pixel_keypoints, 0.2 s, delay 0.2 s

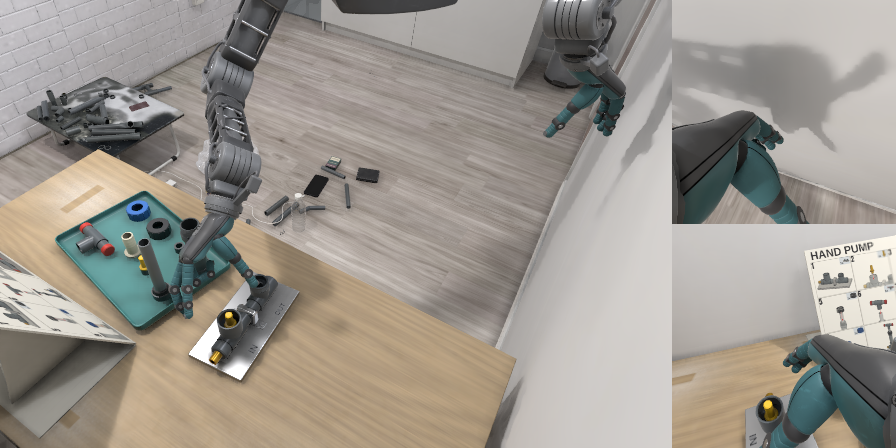R -195 121 787, 32 93 16, -84 36 -41, 96, tips 15 -12 123, 24 106 124, 6 106 125, -10 40 66. L 428 -166 822, -11 69 71, -97 9 -24, 96, tips 15 12 123, 21 -106 124, 4 -106 125, -13 -107 122. Base. Camera 766, 5 -70 -71

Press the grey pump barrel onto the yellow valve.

R354473500405558492352589507t500517501i500484501m500487500r500500500 B500500500
